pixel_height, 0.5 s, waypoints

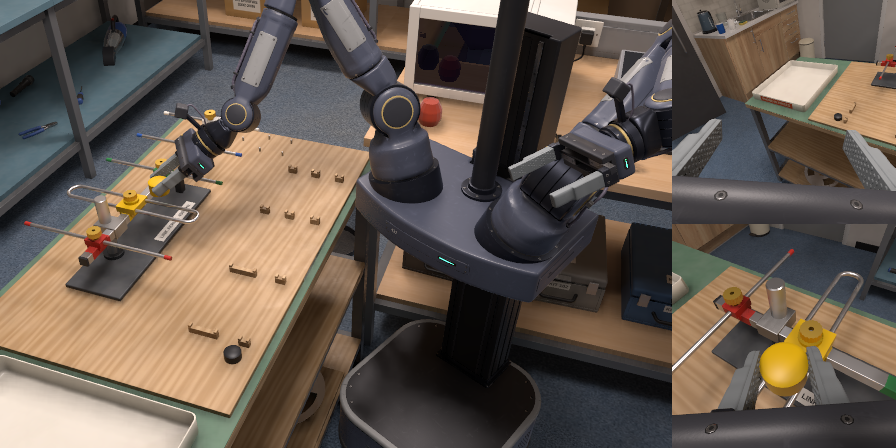R -357 790 1126, -78 58 -24, -30 0 96, 40. L 297 551 792, -90 31 -32, -24 27 93, 110. Base. Camera 972, 1 62 78, 100 -1 0

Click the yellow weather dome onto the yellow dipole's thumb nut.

R154176181500511500491 L537183421 B500500500
